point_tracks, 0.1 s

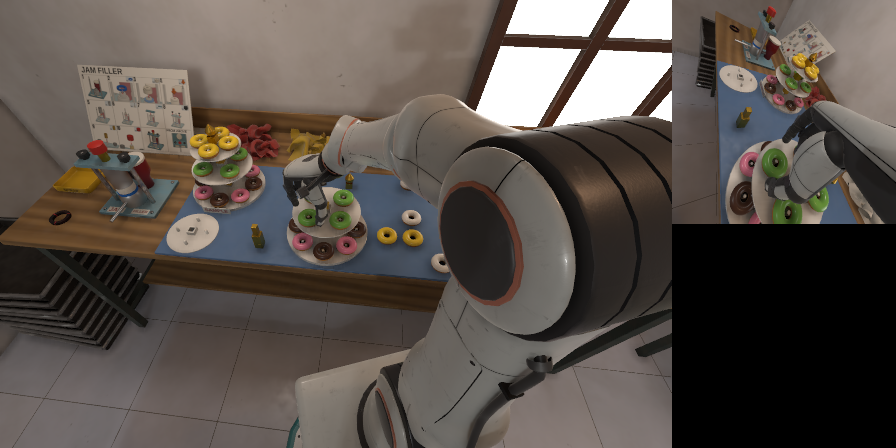R -76 -37 784, 0 65 76, -69 -55 47, 49, tips 21 18 177, 22 115 179, 9 61 105, -14 58 93, -31 56 84. Base. Camera 726, 0 -65 -76
0: (301.9, 173.2, 0.693)
1: (314.6, 215.8, 0.768)
2: (297.5, 202.0, 0.800)
3: (0.021, 0.018, 0.177)
4: (0.022, 0.115, 0.179)
5: (0.009, 0.061, 0.105)
6: (-0.014, 0.058, 0.093)
7: (-0.031, 0.056, 0.084)
base: (0.000, 0.000, 0.000)

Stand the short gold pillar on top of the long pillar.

0: (289.3, 167.3, 0.679)
1: (304.7, 210.5, 0.755)
2: (285.4, 198.4, 0.784)
3: (0.022, 0.018, 0.177)
7: (-0.030, 0.056, 0.085)
